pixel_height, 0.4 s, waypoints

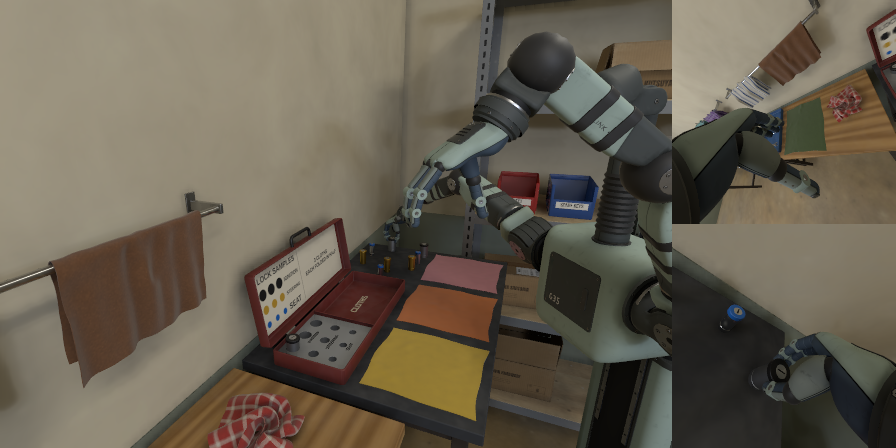R 223 563 1540, -1 100 0, -60 0 80, 26, tips 13 18 104, 20 57 105, 5 57 105, -8 34 49. L 139 145 488, 0 100 0, 99 0 16, 81, tips 13 10 103, 18 -89 104, 3 -89 105, -11 -90 102. Base. Camera 616, -1 30 95, 100 2 0

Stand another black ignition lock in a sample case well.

R392228100500500500485t501514497i499492498m500493498r500500499 L445213472500500500500 B500500500
